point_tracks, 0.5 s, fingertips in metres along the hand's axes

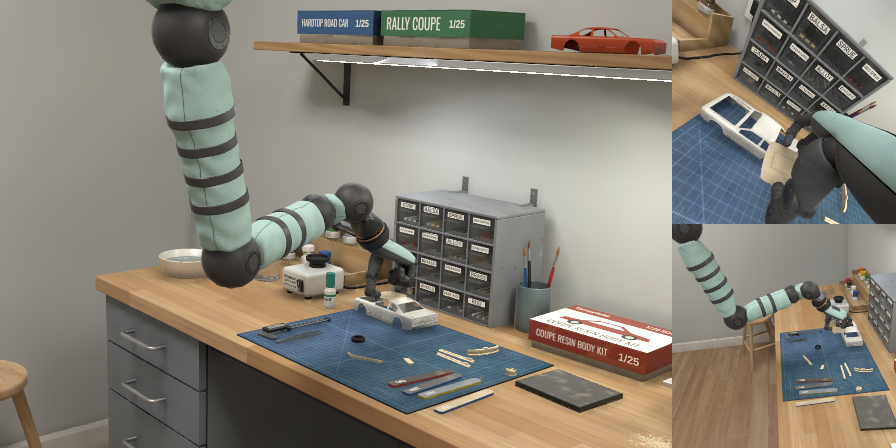R 108 148 1845, -3 98 20, 79 -10 60, 31, tips 15 15 109, 24 78 110, 5 45 66, -12 42 58, -28 39 53. Base. Camera 581, 3 -98 -20
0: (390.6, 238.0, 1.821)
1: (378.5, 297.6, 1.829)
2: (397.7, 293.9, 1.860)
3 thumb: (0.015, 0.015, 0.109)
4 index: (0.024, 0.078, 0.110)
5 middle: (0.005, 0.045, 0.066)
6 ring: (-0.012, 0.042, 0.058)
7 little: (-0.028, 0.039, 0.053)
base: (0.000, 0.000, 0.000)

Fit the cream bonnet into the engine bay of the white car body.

0: (391.1, 231.4, 1.897)
1: (381.4, 287.9, 1.912)
2: (395.7, 286.1, 1.930)
3 thumb: (0.015, 0.019, 0.109)
4 index: (0.024, 0.073, 0.109)
5 middle: (0.005, 0.045, 0.065)
6 ring: (-0.012, 0.042, 0.057)
